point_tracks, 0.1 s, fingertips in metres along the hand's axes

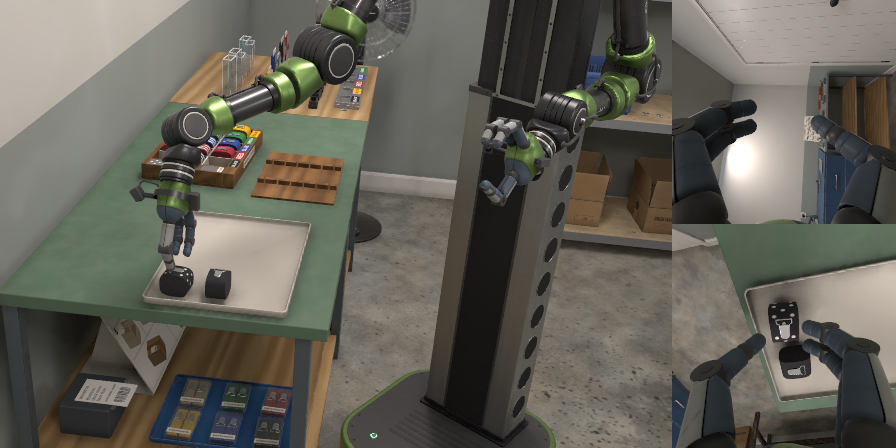R -297 58 1564, -7 89 45, 18 -44 88, 40, tips 0 -29 145, 12 28 147, -12 28 146. L 245 -97 1363, -67 13 -73, -9 96 26, 55, tips 0 37 135, 12 -35 135, -12 -36 136. Base. Camera 845, 7 -89 -44
0: (173.6, 195.9, 1.509)
1: (169.3, 262.1, 1.537)
2: (180.4, 246.9, 1.590)
3 thumb: (0.000, -0.029, 0.145)
4 index: (0.012, 0.028, 0.147)
5 middle: (-0.012, 0.028, 0.146)
10: (524.0, 157.4, 1.451)
11: (483.0, 185.4, 1.373)
12: (489.6, 139.7, 1.354)
13 thumb: (0.000, 0.037, 0.135)
14 index: (0.012, -0.035, 0.135)
15 middle: (-0.012, -0.036, 0.136)
base: (0.000, 0.000, 0.000)

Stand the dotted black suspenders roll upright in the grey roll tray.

0: (173.6, 199.3, 1.512)
1: (169.2, 265.4, 1.540)
2: (180.3, 250.1, 1.593)
10: (524.2, 157.1, 1.451)
11: (483.2, 184.9, 1.373)
12: (489.7, 139.3, 1.354)
13 thumb: (0.000, 0.037, 0.134)
14 index: (0.012, -0.036, 0.136)
